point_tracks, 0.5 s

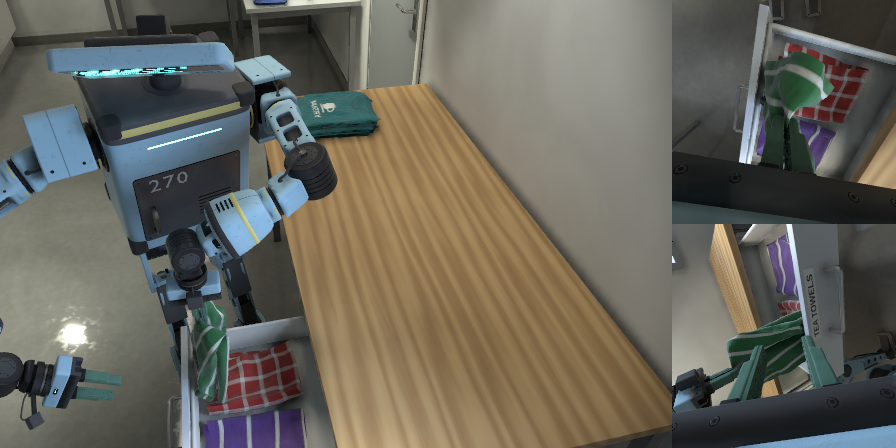R -477 347 1176, 84 26 48, -49 74 46, 41. L -308 214 1266, 0 77 64, 98 -14 17, 4. Base. Camera 1893, 0 -77 -64
0: (49.0, 379.7, 1.119)
1: (114.8, 377.9, 1.162)
2: (106.1, 395.3, 1.190)
10: (191.5, 279.8, 1.189)
11: (205.5, 315.8, 1.268)
12: (195.0, 317.6, 1.264)
base: (0.000, 0.000, 0.000)

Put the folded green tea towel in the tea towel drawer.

0: (49.0, 379.8, 1.119)
1: (114.9, 377.9, 1.162)
2: (106.1, 395.4, 1.190)
10: (205.5, 291.7, 1.223)
11: (219.1, 326.0, 1.301)
12: (208.1, 327.9, 1.297)
